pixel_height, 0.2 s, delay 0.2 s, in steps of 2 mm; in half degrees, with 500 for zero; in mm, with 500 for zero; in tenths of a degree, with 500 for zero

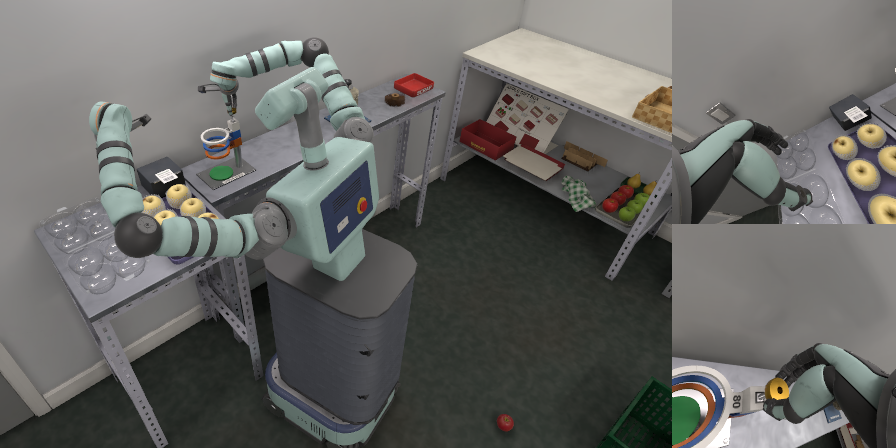R -348 856 1524, 0 100 0, -3 0 100, 25, tips 13 19 104, 17 57 105, 3 57 105. L -548 746 1057, 9 99 14, 83 0 -55, 58, tips 12 -4 104, 18 -75 105, 3 -75 106. Base. Camera 1947, 1 67 74, 100 -1 0

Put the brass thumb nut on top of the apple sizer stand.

R230110543500500501485t501514497i500491498m500495498 L119160601t500500500i500500500m500501500 B500500500
